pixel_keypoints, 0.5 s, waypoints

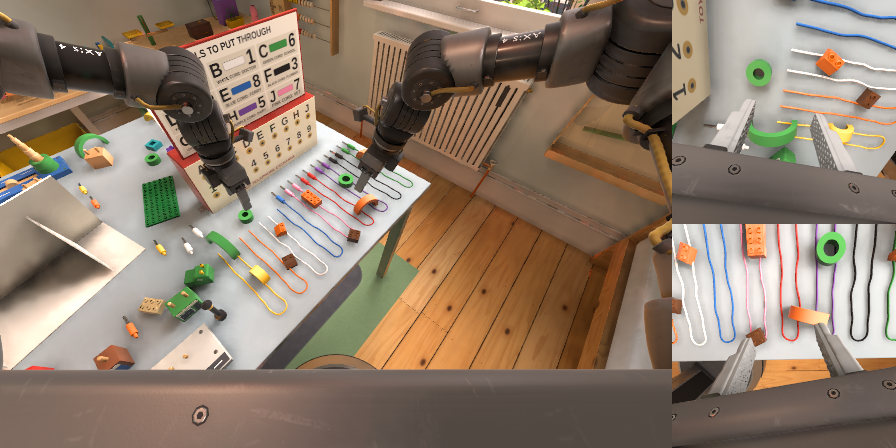R 77 -116 634, -23 44 87, 53 -69 49, 65. L -245 -67 637, 0 58 82, 71 57 -40, 61. Base. Head 0 55. Camera 622, 0 -57 -82

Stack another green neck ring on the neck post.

R527374692500414689523396661 L388422631412480617395458609 B500500500 E500500
